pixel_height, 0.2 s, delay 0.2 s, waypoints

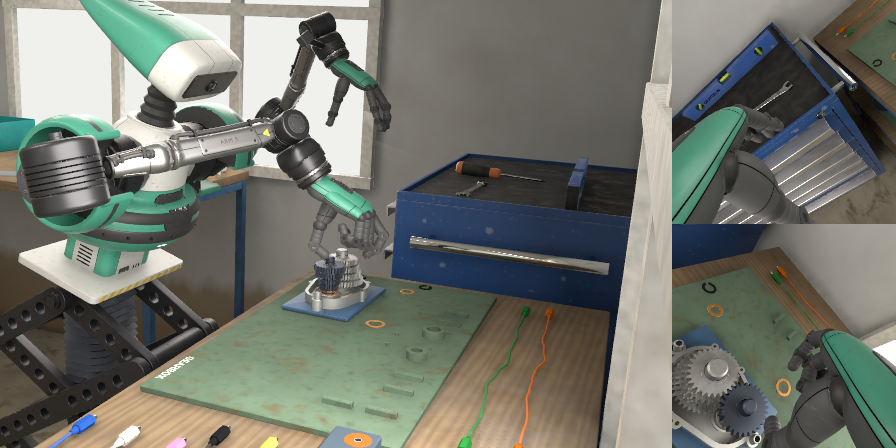R 33 323 1142, -1 100 1, 100 1 -7, 34, tips 15 11 115, 16 78 109, 6 43 74, -10 40 66, -22 39 60. L 49 157 1608, 0 100 0, -92 0 39, 96, tips 15 12 123, 21 -106 124, 4 -106 125, -13 -107 122, -28 -104 102. Base. Camera 422, 1 23 97, 100 -5 0

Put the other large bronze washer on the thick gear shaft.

R366287062500449499491t501507492i500496498m500500501r500500500l500500500 L355122266 B500500500
